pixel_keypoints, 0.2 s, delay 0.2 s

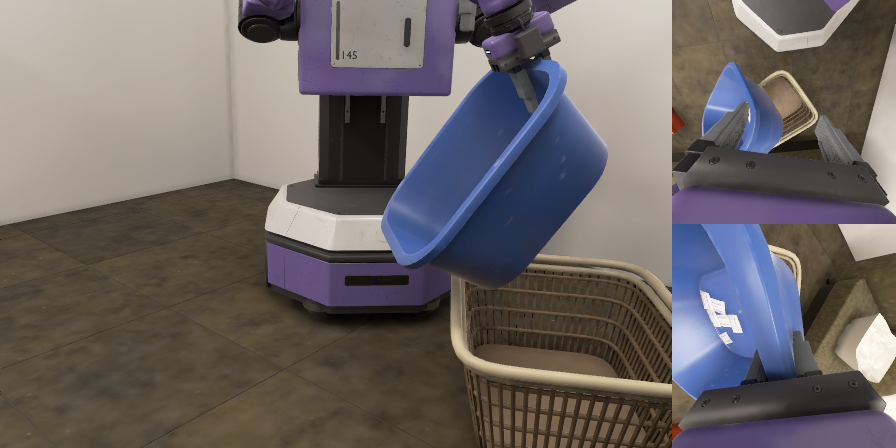R 322 -192 898, 48 83 30, 88 -48 -8, 27. L 281 -367 1067, -2 95 30, 86 -14 50, 94. Camera 610, 2 -95 -30

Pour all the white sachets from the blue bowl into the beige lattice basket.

R682204497706316496717307499 L657117500
